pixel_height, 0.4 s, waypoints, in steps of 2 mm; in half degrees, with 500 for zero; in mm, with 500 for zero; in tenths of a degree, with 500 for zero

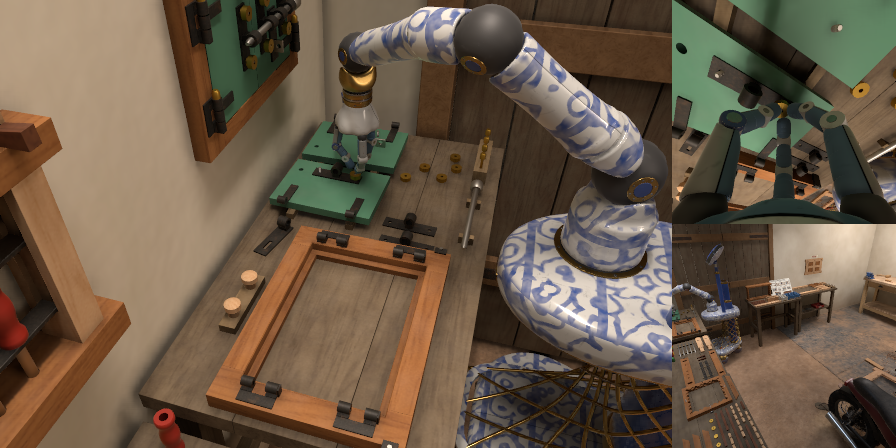R 36 686 1038, 0 100 0, 96 0 -29, 9, tips 0 -13 147, 11 7 147, -11 6 147. Base. Camera 1557, -1 64 77, 100 1 0

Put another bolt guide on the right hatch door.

R364156451500452500530t500485500i512507500m487508500 B500500500
